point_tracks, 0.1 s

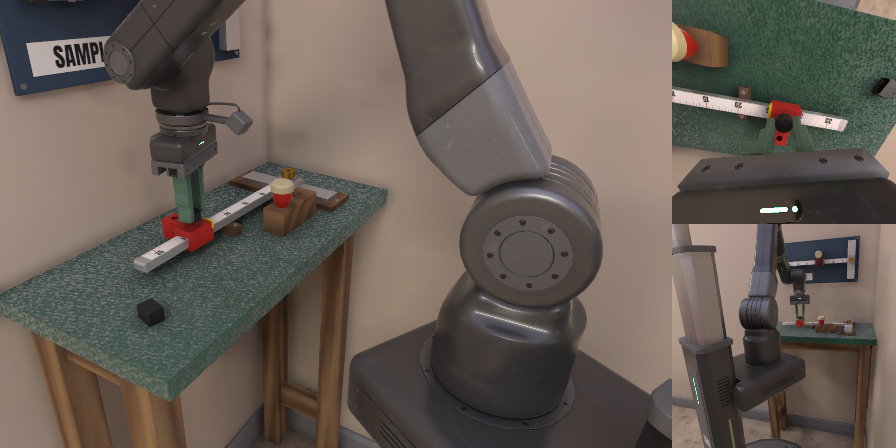R -217 -22 735, -5 89 45, -20 43 -88, 24. Base. Camera 1241, 5 -89 -45
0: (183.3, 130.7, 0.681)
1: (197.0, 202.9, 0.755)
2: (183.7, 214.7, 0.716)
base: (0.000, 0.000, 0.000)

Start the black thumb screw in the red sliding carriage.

0: (183.1, 131.3, 0.681)
1: (198.4, 202.1, 0.759)
2: (182.1, 216.7, 0.712)
